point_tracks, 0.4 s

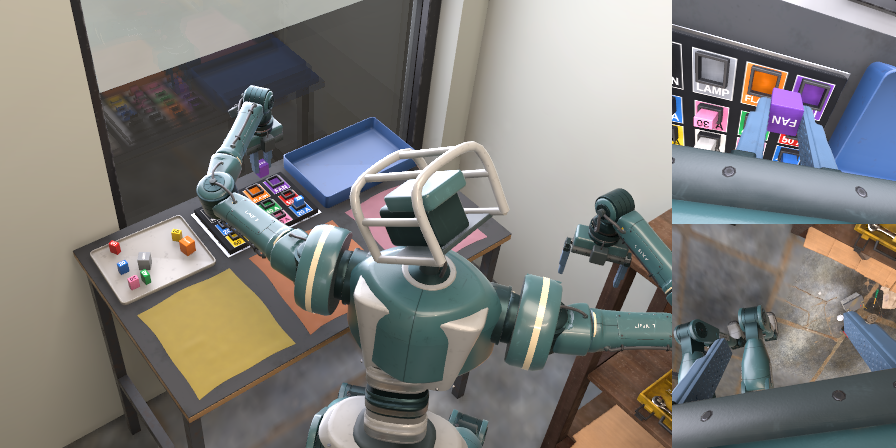R 564 112 1824, -3 71 70, 95 24 -20, 110. L -194 -153 2136, -3 71 70, 78 -42 46, 27. Base. Camera 1493, 3 -71 -70
0: (602.4, 235.4, 1.739)
1: (558.8, 265.8, 1.837)
2: (617.9, 280.6, 1.811)
10: (258.7, 127.7, 2.052)
11: (267.9, 160.9, 2.147)
12: (253.1, 167.8, 2.125)
base: (0.000, 0.000, 0.000)

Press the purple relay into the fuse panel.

0: (602.4, 235.4, 1.739)
1: (558.9, 265.8, 1.837)
2: (617.9, 280.6, 1.811)
10: (272.3, 131.0, 2.084)
11: (277.0, 165.2, 2.173)
12: (270.4, 168.2, 2.164)
